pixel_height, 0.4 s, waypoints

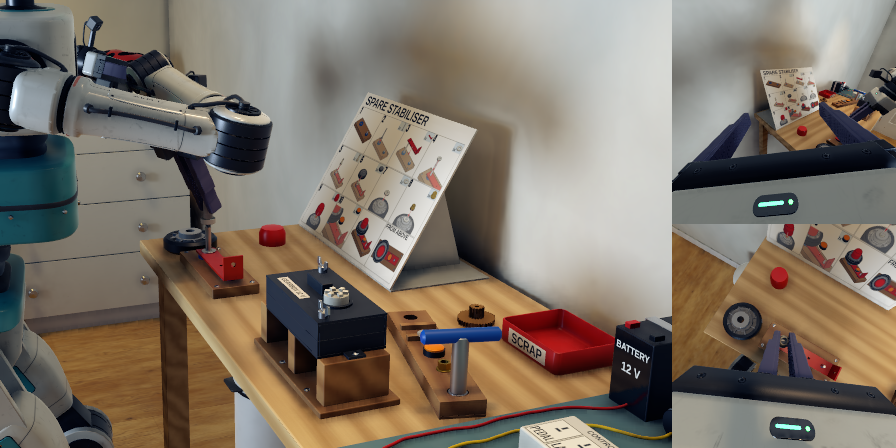R -213 443 1632, 30 90 31, 71 1 -70, 15. L -333 290 1980, 93 17 -34, -29 -24 -93, 128. Base. Camera 560, 0 28 96, 100 -2 0

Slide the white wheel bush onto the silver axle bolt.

R209208108503500503485 L169084270 B500500500
